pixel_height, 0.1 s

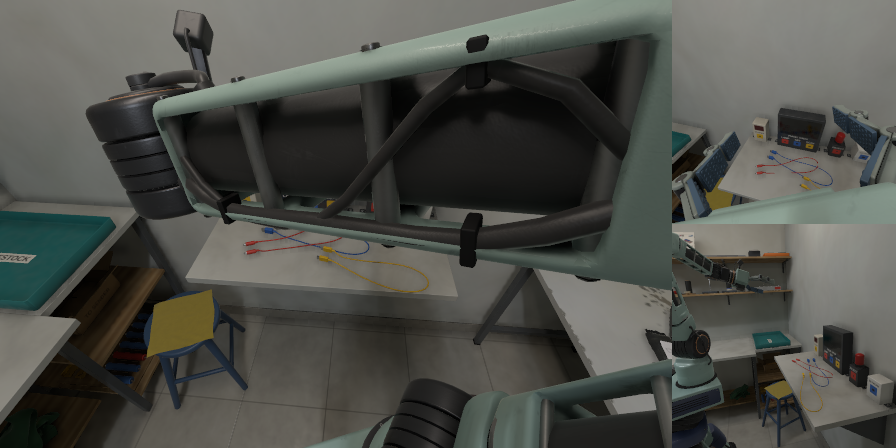R -136 170 431, -12 29 95, 93 -29 21, 138. Base. Camera 681, 0 67 74, 100 0 0

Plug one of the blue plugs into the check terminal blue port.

R244114510500500500500 B510513485
